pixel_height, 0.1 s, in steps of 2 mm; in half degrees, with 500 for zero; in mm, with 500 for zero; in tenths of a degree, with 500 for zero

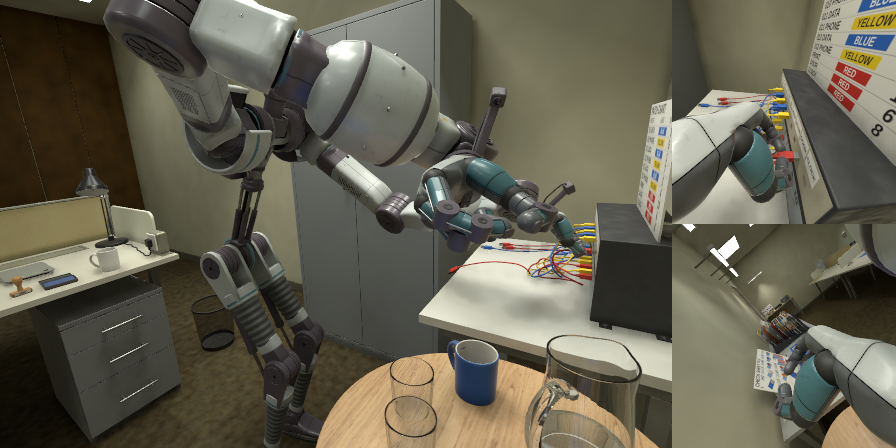R 164 94 289, 34 34 -88, -93 0 -36, 7, tips 24 39 133, 26 78 135, 9 54 93. L 623 327 821, 57 77 -29, -46 1 -89, 0, tips 24 -44 133, 27 -73 135, 8 -55 78. Base. Camera 1251, -2 24 97, 100 7 0

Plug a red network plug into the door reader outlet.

R522233579500500500501t500500500i500500500m500500499 L584252462500500500499t503481490i504518490m500500501 B500500500
